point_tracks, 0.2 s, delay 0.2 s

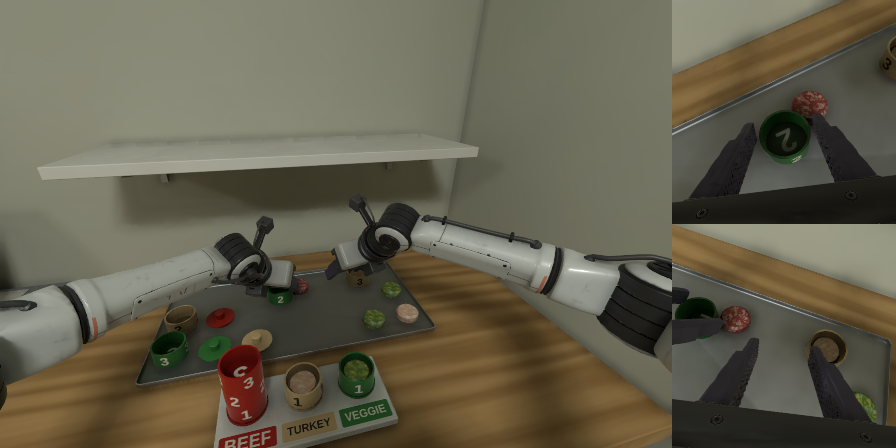R 17 109 679, -32 40 86, 89 -19 41, 60. L -137 149 695, 9 37 92, 99 5 -11, 69. Base. Camera 466, 0 -91 -41
0: (362.3, 253.2, 0.576)
1: (326.8, 273.3, 0.662)
2: (356.7, 264.6, 0.696)
10: (262.6, 274.2, 0.584)
11: (296.3, 285.9, 0.690)
12: (260.9, 283.1, 0.700)
base: (0.000, 0.000, 0.000)

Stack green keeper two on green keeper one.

0: (362.3, 253.2, 0.576)
1: (326.9, 273.3, 0.662)
2: (356.7, 264.6, 0.695)
10: (263.1, 276.5, 0.587)
11: (294.2, 287.5, 0.694)
12: (263.7, 285.1, 0.702)
